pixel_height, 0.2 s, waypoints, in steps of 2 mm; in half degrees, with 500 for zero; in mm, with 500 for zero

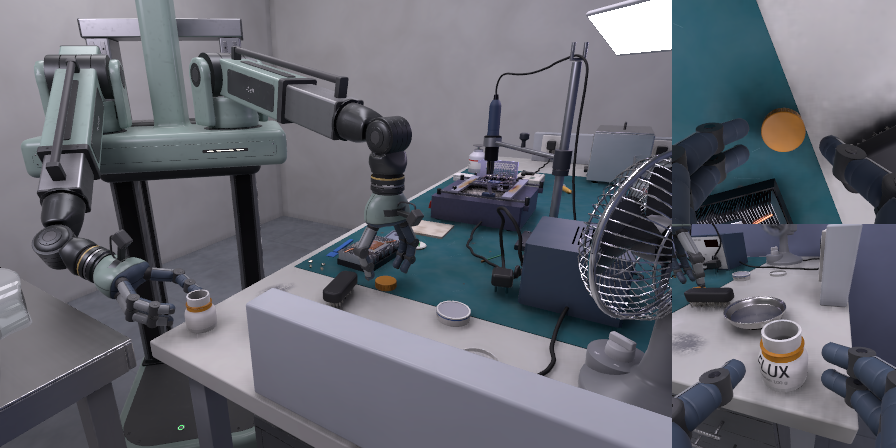R -261 333 601, 91 30 -27, -28 0 -96, 59, tips 0 -39 146, 12 37 146, -12 37 146. L 86 332 715, 0 100 0, -85 0 -52, 55, tips 0 37 145, 12 -35 147, -12 -35 147. Camera 1174, -1 32 95, 100 2 0

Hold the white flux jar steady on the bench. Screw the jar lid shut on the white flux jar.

R190307416500500500499t500500499i500500500m500500500 L385274413500500500501t500500501i500500500m500500500
